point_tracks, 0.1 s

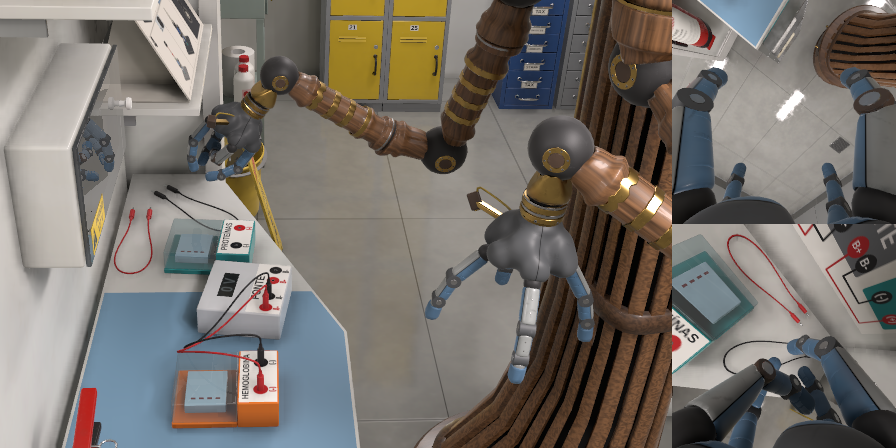R -294 -122 2102, -62 68 39, -10 -56 82, 0, tips 0 34 122, 20 0 179, 0 45 179, -20 0 179. L 249 138 1352, -13 83 54, 6 -54 84, 195, tips 0 110 179, 110 0 179, 0 -110 179, -110 0 179. Base. Camera 1127, 3 -85 -52
0: (234.0, 129.7, 2.055)
1: (202.8, 170.7, 2.094)
2: (202.9, 166.1, 2.111)
3: (0.000, 0.034, 0.122)
4: (0.020, 0.000, 0.179)
5: (0.000, 0.045, 0.179)
6: (-0.020, 0.000, 0.179)
10: (528.8, 250.9, 1.288)
11: (502.1, 275.3, 1.443)
12: (515.8, 369.3, 1.262)
13: (0.000, 0.110, 0.179)
14: (0.110, 0.000, 0.179)
15: (0.000, -0.110, 0.179)
16: (-0.110, 0.000, 0.179)
base: (0.000, 0.000, 0.000)

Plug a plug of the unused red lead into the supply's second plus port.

0: (216.7, 134.2, 2.073)
1: (188.5, 176.2, 2.115)
2: (188.7, 171.5, 2.131)
3: (0.000, 0.034, 0.121)
6: (-0.020, -0.001, 0.179)
10: (528.0, 250.5, 1.288)
11: (501.5, 275.0, 1.443)
12: (515.2, 368.9, 1.262)
base: (0.000, 0.000, -0.001)
